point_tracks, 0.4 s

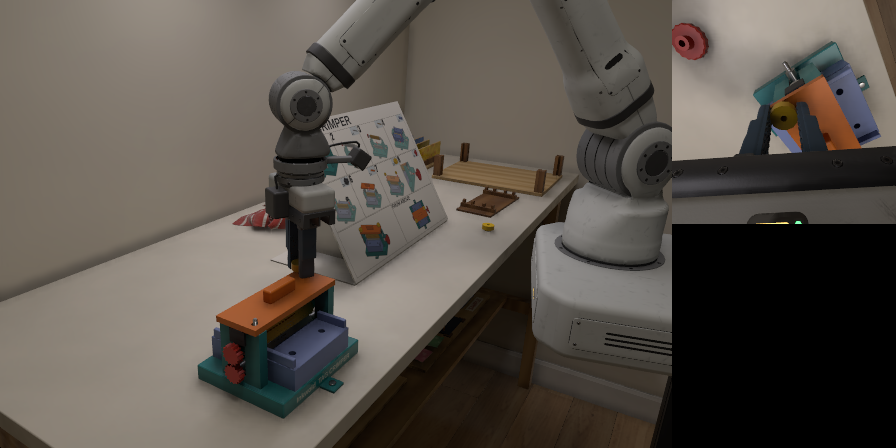R -49 56 780, -2 94 34, 49 31 -82, 25. Base. Camera 437, 2 -94 -34
0: (299.4, 179.9, 0.739)
1: (292.8, 257.2, 0.799)
2: (307.1, 269.0, 0.762)
base: (0.000, 0.000, 0.000)

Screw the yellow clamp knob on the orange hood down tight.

0: (299.8, 178.7, 0.738)
1: (291.0, 254.4, 0.804)
2: (310.1, 270.1, 0.755)
